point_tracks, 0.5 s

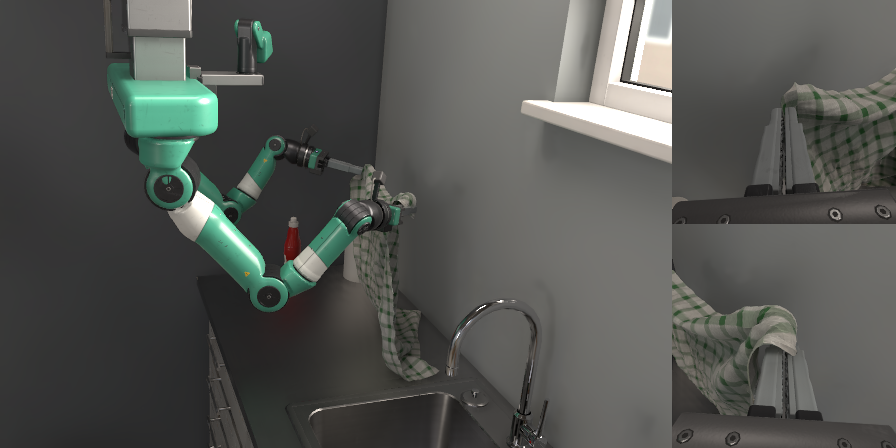R 176 -36 1641, 57 -10 81, 81 22 -54, 2. L 63 -151 1953, 96 27 -8, -17 33 -93, 2. Base. Camera 927, 6 -94 -33
0: (382.8, 212.0, 1.543)
1: (404.9, 206.8, 1.647)
2: (413.0, 208.8, 1.635)
10: (316.8, 158.2, 1.963)
11: (356.8, 170.5, 1.943)
12: (357.9, 168.4, 1.964)
base: (0.000, 0.000, 0.000)

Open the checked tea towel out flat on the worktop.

0: (347.7, 248.4, 1.534)
1: (364.7, 246.6, 1.647)
2: (374.4, 248.9, 1.636)
10: (286.8, 184.9, 1.973)
11: (322.8, 204.3, 1.947)
12: (325.0, 202.2, 1.965)
